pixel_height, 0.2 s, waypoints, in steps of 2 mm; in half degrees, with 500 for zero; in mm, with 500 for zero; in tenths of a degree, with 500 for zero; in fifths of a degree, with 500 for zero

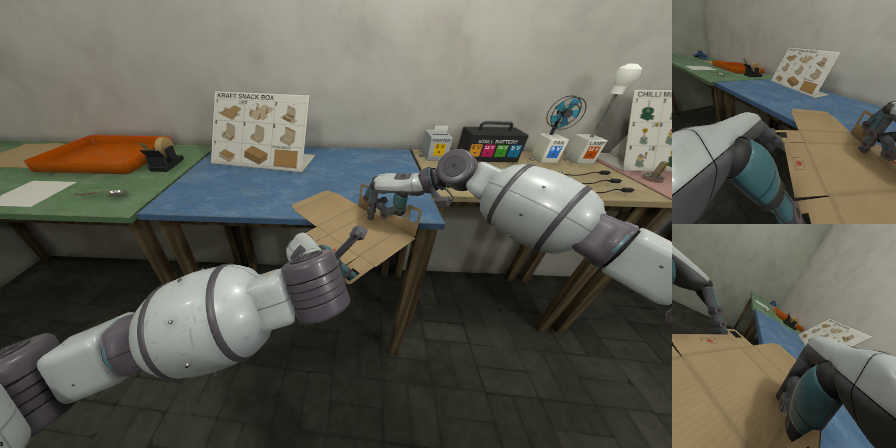R 107 421 627, -32 93 16, -84 -36 41, 0, tips 30 54 100, 26 61 154, 8 54 93. L -19 437 457, 39 75 53, 76 6 -65, 118, tips 20 13 151, 29 -123 155, 6 -127 154. Base. Head -2 36. Camera 1238, 0 59 81, 100 0 0

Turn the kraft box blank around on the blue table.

R372214407500500500500t500500499i500499500m500500501 L327264391504496490497t500497501i500497499m500500500 B500500500
